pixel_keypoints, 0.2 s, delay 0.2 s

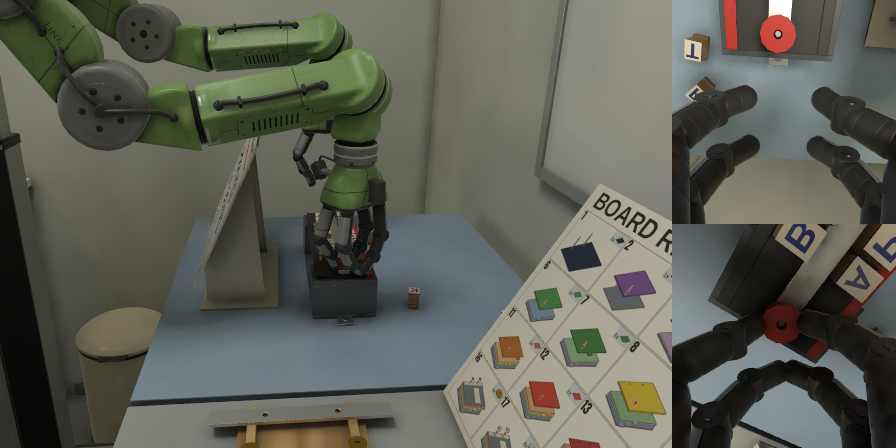R 25 55 825, -1 93 36, 75 -23 62, 17, tips 18 -18 146, 18 16 146, -18 5 145, -18 -4 145. L -24 -92 1092, -2 93 36, -99 3 -14, 33, tips 19 24 146, 18 -25 147, -18 -24 146, -18 24 147. Base. Camera 434, 2 -93 -36

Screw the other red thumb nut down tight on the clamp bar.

R517439498508559505521554491t501526487i500461476m500466475r500534475 L488336500473428500500428500t500500500i500499500m500500500r500500500
